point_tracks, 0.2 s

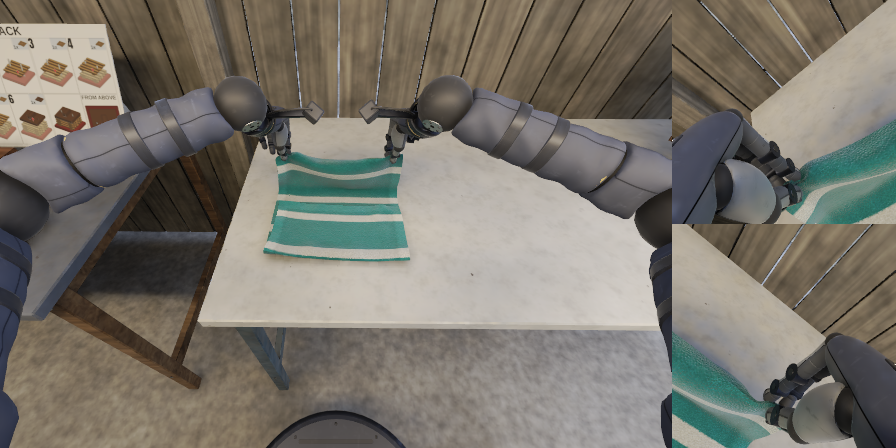R 126 -153 614, -3 53 85, -5 -85 53, 0, tips 16 37 125, 26 52 126, 6 53 127, -10 43 56, -22 41 51. L -114 -162 623, 1 51 86, -5 86 -51, 0, tips 15 -35 125, 21 -51 126, 4 -49 125, -12 -47 122, -27 -49 109. Base. Head 0 49. Camera 484, 0 -66 -75
0: (406.1, 104.2, 0.512)
1: (393.1, 156.2, 0.609)
2: (391.7, 149.6, 0.619)
3: (0.016, 0.037, 0.125)
4: (0.026, 0.052, 0.126)
5: (0.006, 0.053, 0.127)
6: (-0.010, 0.043, 0.056)
7: (-0.022, 0.041, 0.051)
10: (272.5, 102.7, 0.519)
11: (282.9, 153.4, 0.618)
12: (284.1, 146.8, 0.628)
13: (0.015, -0.035, 0.125)
14: (0.021, -0.051, 0.126)
15: (0.004, -0.049, 0.125)
16: (-0.012, -0.047, 0.122)
17: (-0.027, -0.049, 0.109)
base: (0.000, 0.000, 0.000)
head: (-0.001, 0.850)

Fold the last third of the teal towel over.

0: (408.9, 110.0, 0.493)
1: (394.9, 162.0, 0.590)
2: (393.5, 155.0, 0.601)
3: (0.022, 0.083, 0.100)
4: (0.016, 0.028, 0.114)
5: (0.004, 0.030, 0.112)
6: (-0.010, 0.044, 0.056)
7: (-0.021, 0.041, 0.052)
10: (269.5, 108.3, 0.500)
11: (280.8, 159.0, 0.599)
12: (282.1, 152.0, 0.609)
13: (0.020, -0.078, 0.101)
14: (0.018, -0.025, 0.113)
15: (0.005, -0.037, 0.119)
17: (-0.027, -0.050, 0.109)
